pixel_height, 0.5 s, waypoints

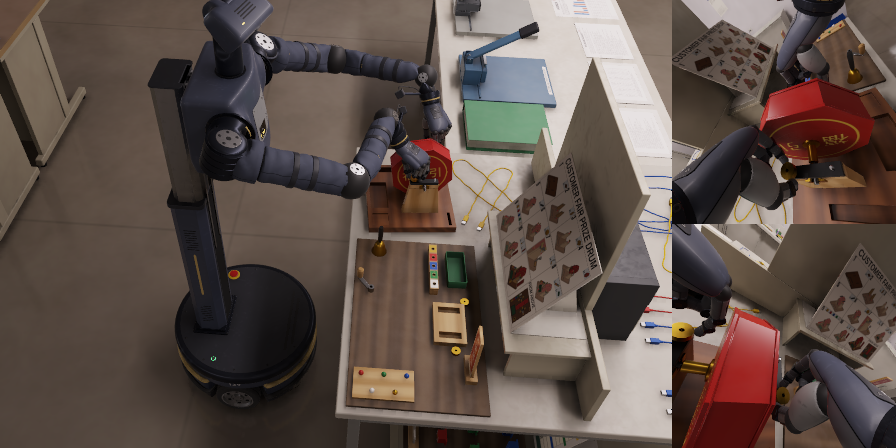R 270 1358 1496, 0 100 -1, 92 -1 -40, 13, tips 16 28 124, 15 66 126, 7 45 63, -10 43 56, -22 42 51. L 332 1357 1646, -1 100 1, -41 -1 91, 13, tips 16 -27 124, 16 -66 125, 6 -45 62, -10 -43 56, -22 -42 51. Base. Camera 1535, 1 73 69, 100 -2 0

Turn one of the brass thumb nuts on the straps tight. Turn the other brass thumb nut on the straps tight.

R414176177499393501504t499497500i500503500m499500507r500497507l501498507 L429144178500394500503t499502500i499498500m500499508r500502508l501503507 B500500500
